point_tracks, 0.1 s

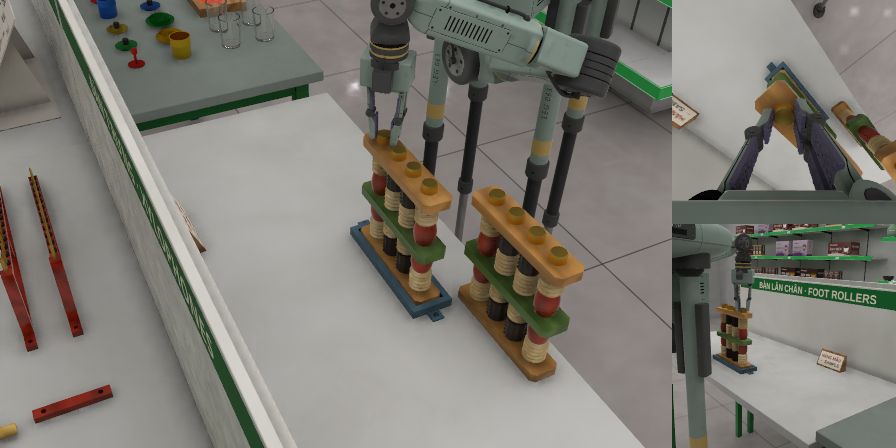R 85 -165 1368, 0 77 64, 96 19 -22, 26. Base. Camera 1021, 0 -77 -64
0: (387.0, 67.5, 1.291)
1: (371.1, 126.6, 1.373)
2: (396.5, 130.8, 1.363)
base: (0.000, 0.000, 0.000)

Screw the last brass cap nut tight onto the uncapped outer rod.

0: (387.1, 67.5, 1.291)
1: (379.5, 126.5, 1.374)
2: (388.1, 131.0, 1.363)
